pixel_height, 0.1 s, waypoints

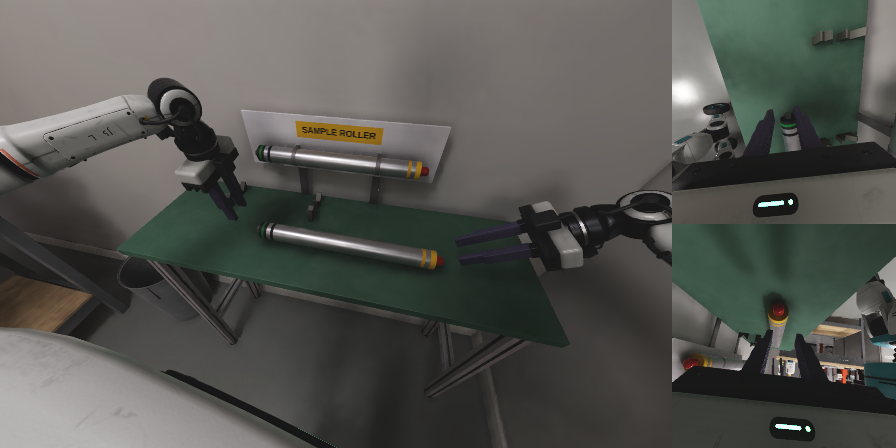R 279 384 311, -80 58 19, -23 0 -97, 42. L -254 371 436, 3 99 14, 23 -14 96, 36. Base. Camera 481, 0 70 72, 100 0 0

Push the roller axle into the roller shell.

R466247107500500500500 L232204122501500500500 B500500500
